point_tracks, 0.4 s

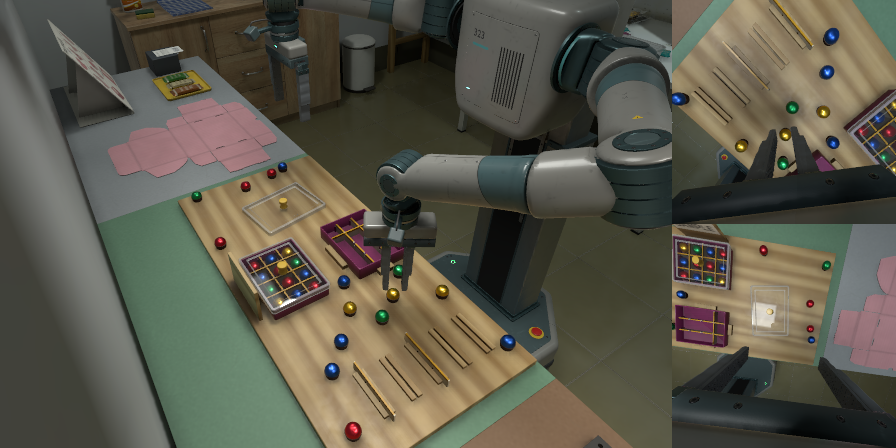R -111 -295 1174, 3 77 64, -52 -53 66, 128. L 119 118 949, 3 77 64, -100 -1 6, 26. Base. Camera 791, -3 -77 -64
0: (285.7, 56.6, 1.097)
1: (304.8, 115.9, 1.125)
2: (277.3, 94.0, 1.223)
10: (397.5, 236.9, 0.872)
11: (382.6, 281.2, 0.950)
12: (405.6, 281.7, 0.947)
base: (0.000, 0.000, 0.000)

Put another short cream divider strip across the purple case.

0: (285.8, 56.8, 1.097)
1: (304.8, 116.0, 1.125)
2: (277.3, 94.1, 1.223)
10: (419.8, 269.2, 0.809)
11: (402.7, 317.0, 0.881)
12: (425.4, 311.1, 0.891)
